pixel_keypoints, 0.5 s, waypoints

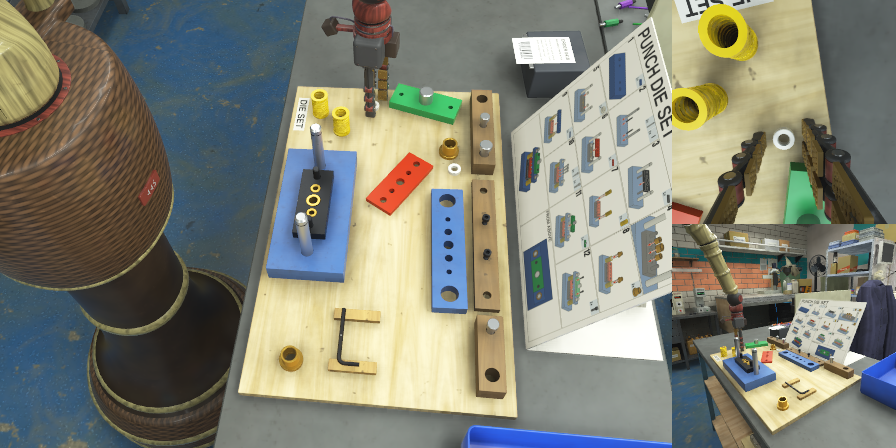R 76 -251 1205, 6 55 84, 27 -82 51, 40. Base. Camera 1774, -5 -54 -84

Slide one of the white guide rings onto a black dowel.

R536245499534322506538306494 B500500500
